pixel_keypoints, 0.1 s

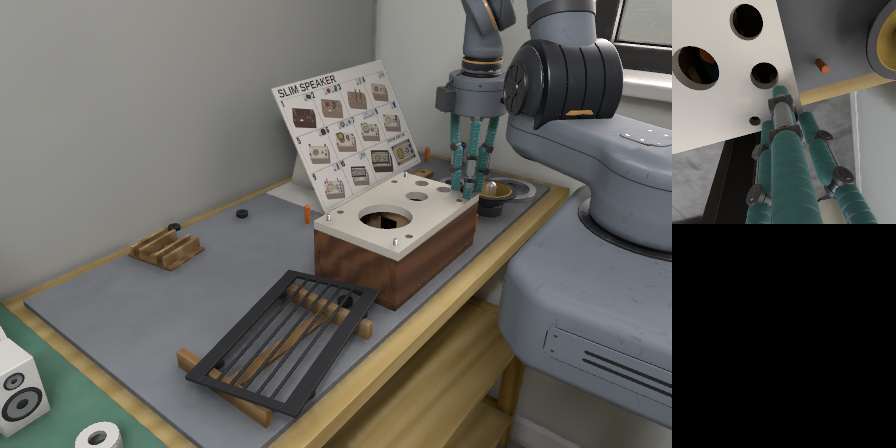R 237 -69 968, 0 89 46, 19 -45 87, 31. Base. Camera 524, 0 -89 -47

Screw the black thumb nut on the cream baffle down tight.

R637345500637450501622434499
